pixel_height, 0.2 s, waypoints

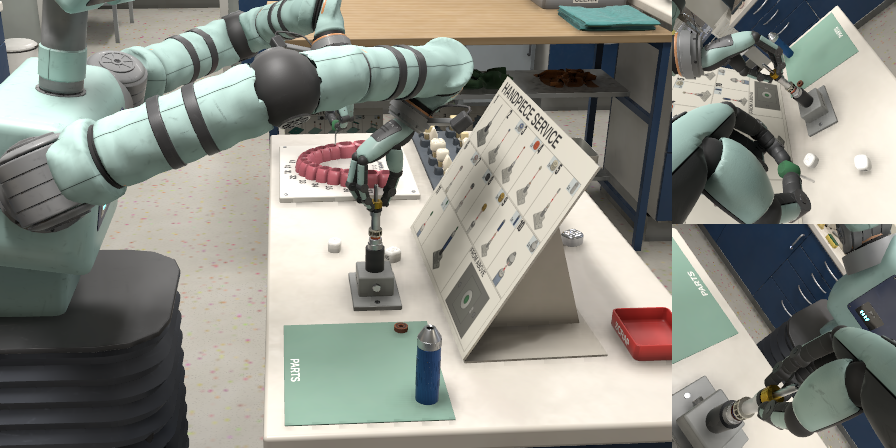R 57 496 1205, 0 100 -1, -95 0 -30, 10, tips 13 28 104, 20 51 106, 5 51 105. L 2 458 1412, 0 100 0, -40 0 92, 4, tips 15 -27 90, 16 -48 92, 5 -38 54. Base. Camera 642, 0 40 91, 100 0 0

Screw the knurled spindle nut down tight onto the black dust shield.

R375199147501557500490t502513496i498491497m500494498 L337128185500500500496t500497499i500504498m500500500 B500500500
